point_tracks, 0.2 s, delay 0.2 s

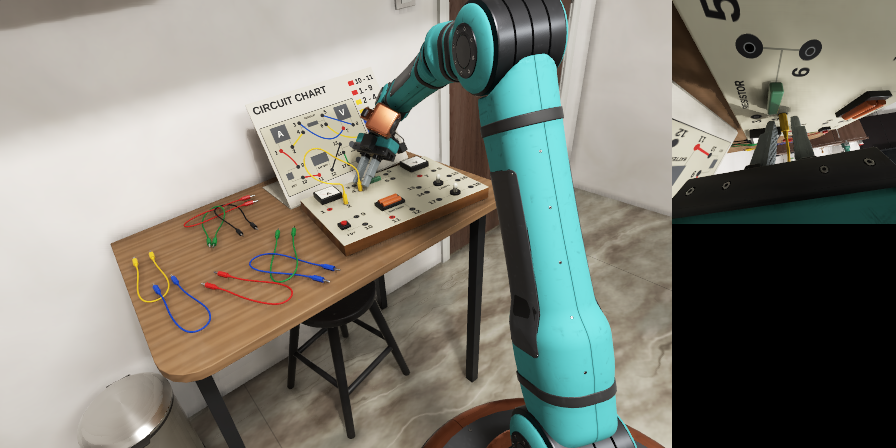R 68 -113 1080, -38 92 -2, 71 28 -65, 20. Base. Camera 1298, -15 -84 -52
0: (378.2, 137.7, 1.082)
1: (355.2, 178.3, 1.093)
2: (366.7, 181.5, 1.067)
base: (0.000, 0.000, 0.000)

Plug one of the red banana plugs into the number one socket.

0: (384.6, 114.9, 1.075)
1: (361.3, 155.9, 1.085)
2: (373.1, 158.6, 1.059)
